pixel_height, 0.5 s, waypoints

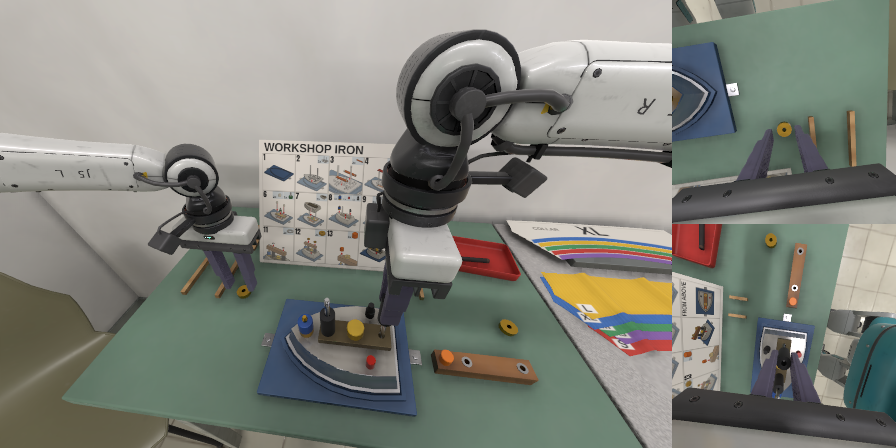R 74 284 171, 0 100 0, -11 0 -99, 23. L -205 400 294, 0 100 -1, -99 0 11, 40. Base. Camera 444, 0 63 78, 100 0 0

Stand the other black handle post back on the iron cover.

R384323109500500500477 L239281044
